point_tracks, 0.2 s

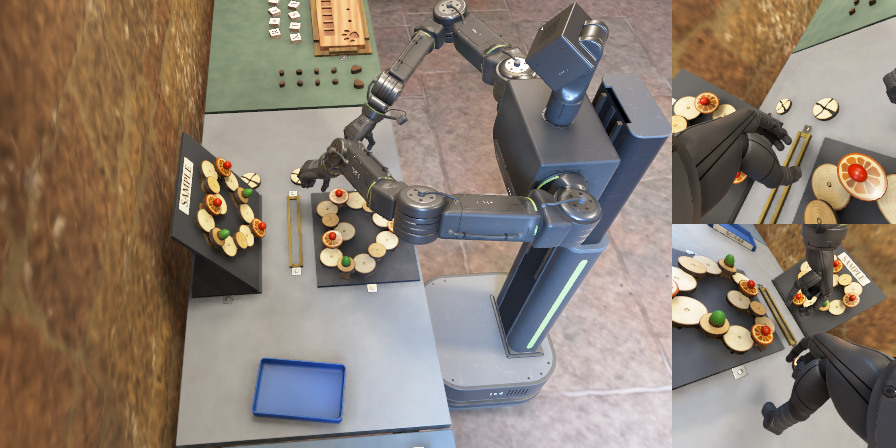R 63 -196 1593, 0 60 80, -82 45 -34, 41, tips 13 3 98, 13 76 99, 5 36 62, -8 34 56, -18 33 50. L -53 -102 1508, 1 60 80, 89 37 -28, 30, tips 13 -18 104, 20 -60 106, 5 -61 105, -9 -33 56, -18 -33 50. Base. Camera 1259, 1 -60 -80
0: (359.0, 121.0, 1.497)
1: (366.2, 148.4, 1.604)
2: (348.5, 157.4, 1.583)
3: (0.013, 0.003, 0.098)
4: (0.013, 0.076, 0.099)
5: (0.005, 0.036, 0.062)
6: (-0.008, 0.034, 0.056)
7: (-0.018, 0.033, 0.050)
10: (313.2, 152.8, 1.412)
11: (323.2, 187.8, 1.501)
12: (306.7, 181.3, 1.515)
13: (0.013, -0.018, 0.104)
14: (0.020, -0.060, 0.106)
15: (0.005, -0.061, 0.105)
16: (-0.009, -0.033, 0.056)
17: (-0.018, -0.033, 0.050)
base: (0.000, 0.000, 0.000)

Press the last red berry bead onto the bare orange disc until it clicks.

0: (359.0, 121.0, 1.498)
1: (366.2, 148.3, 1.604)
2: (348.4, 157.4, 1.583)
3: (0.013, 0.002, 0.098)
4: (0.013, 0.076, 0.100)
5: (0.005, 0.036, 0.061)
6: (-0.008, 0.034, 0.055)
7: (-0.018, 0.033, 0.049)
10: (290.7, 160.4, 1.401)
11: (301.7, 195.2, 1.490)
12: (285.6, 188.0, 1.504)
14: (0.020, -0.061, 0.105)
17: (-0.018, -0.033, 0.049)
